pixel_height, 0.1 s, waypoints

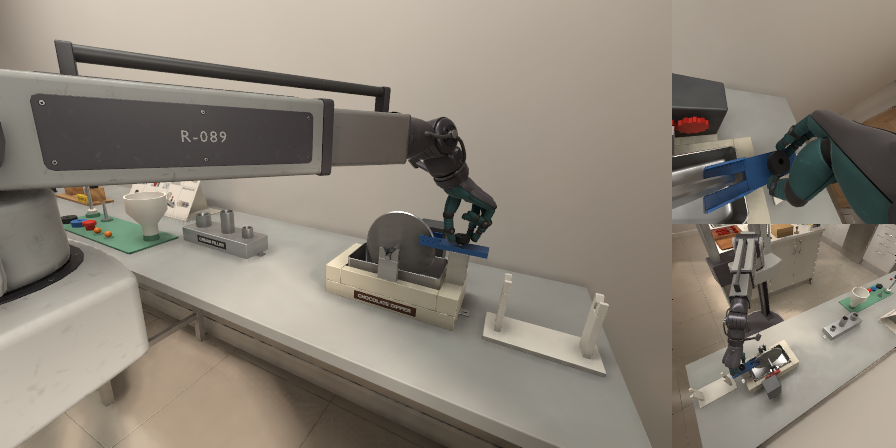R 283 231 648, 0 100 1, 97 -1 25, 35, tips 13 19 122, 24 69 123, 6 70 123, -8 28 66, -17 31 58. Base. Camera 416, 1 31 95, 100 -3 0

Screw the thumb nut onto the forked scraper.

R465233185500499500508t502499500i500507500m501507500r499503509l500501508 B500499500
